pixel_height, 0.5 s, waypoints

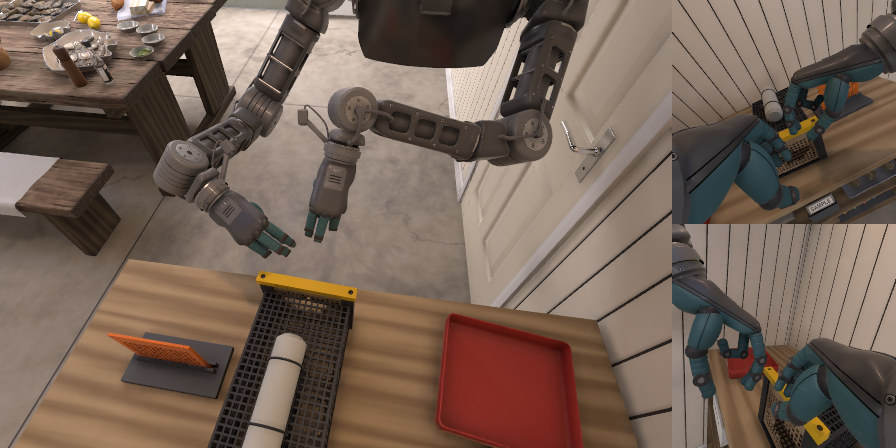R -104 523 360, 56 83 -1, 50 -34 -79, 14, tips 15 32 125, 23 61 125, 6 61 125, -10 40 67. L -43 522 405, -18 98 4, 15 -2 99, 35, tips 15 -22 125, 24 -71 125, 6 -72 125, -10 -41 66. Base. Camera 728, -1 79 61, 100 1 0

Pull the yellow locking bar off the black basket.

R283241205500500500499t500500500i500500499m500500500r500500500 L316222206500500500499t500499500i500500500m500500500r500500500 B603501501
